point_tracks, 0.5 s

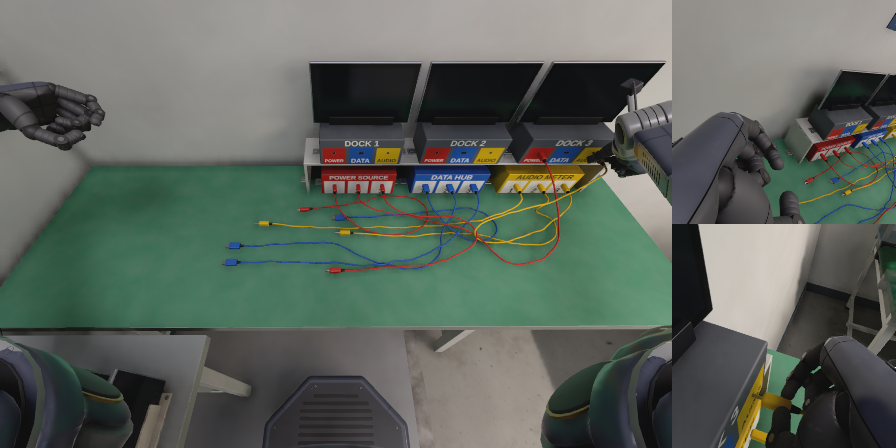R 652 -153 680, 0 15 99, 100 0 0, 1, tips 18 35 106, 18 58 108, 6 45 62, -10 42 56, -22 42 51. L -384 -145 435, 81 46 36, -19 79 -58, 12, tips 18 -28 107, 17 -66 108, 6 -43 74, -10 -40 66, -21 -39 59. Base. Head 0 54. Camera 1408, 0 -59 -81
0: (652.5, 139.9, 0.561)
1: (592.8, 161.5, 0.680)
2: (601.2, 161.5, 0.680)
3: (0.018, 0.035, 0.106)
4: (0.018, 0.058, 0.108)
5: (0.006, 0.045, 0.062)
6: (-0.010, 0.042, 0.056)
7: (-0.022, 0.042, 0.051)
10: (-0.2, 84.0, 0.393)
11: (87.0, 138.1, 0.426)
12: (101.0, 126.2, 0.445)
13: (0.018, -0.028, 0.107)
14: (0.017, -0.066, 0.108)
15: (0.006, -0.043, 0.074)
16: (-0.010, -0.040, 0.066)
17: (-0.021, -0.039, 0.059)
base: (0.000, 0.000, 0.000)
head: (0.002, 0.942)

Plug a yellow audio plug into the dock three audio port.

0: (650.8, 138.5, 0.563)
1: (591.7, 160.2, 0.682)
2: (599.9, 160.2, 0.682)
3: (0.020, 0.057, 0.092)
4: (0.023, 0.037, 0.093)
5: (0.006, 0.044, 0.063)
6: (-0.010, 0.043, 0.056)
10: (-0.1, 84.0, 0.393)
11: (87.1, 138.1, 0.426)
12: (101.0, 126.2, 0.445)
14: (0.018, -0.066, 0.108)
15: (0.006, -0.044, 0.074)
17: (-0.021, -0.040, 0.059)
head: (-0.001, 0.940)
